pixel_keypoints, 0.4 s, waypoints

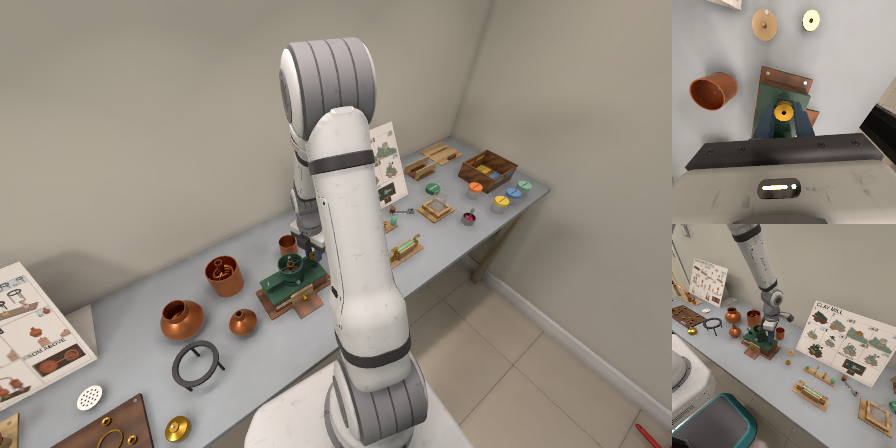R -66 91 847, 1 68 73, 82 41 -39, 26. Base. Camera 790, 0 -69 -73

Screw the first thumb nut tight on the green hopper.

R475504500477537504477553495 B500500500
